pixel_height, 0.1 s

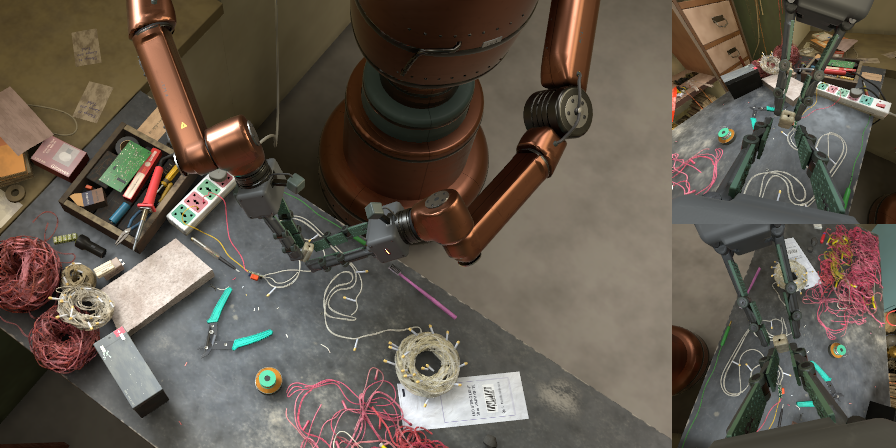R -37 1501 633, 39 85 -36, -15 -33 -93, 20. L 11 1513 621, -83 55 -6, 15 32 93, 42. Camera 1686, 2 91 41, 100 -3 0

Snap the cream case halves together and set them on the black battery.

R293244185500500500480 L321252173500500500500
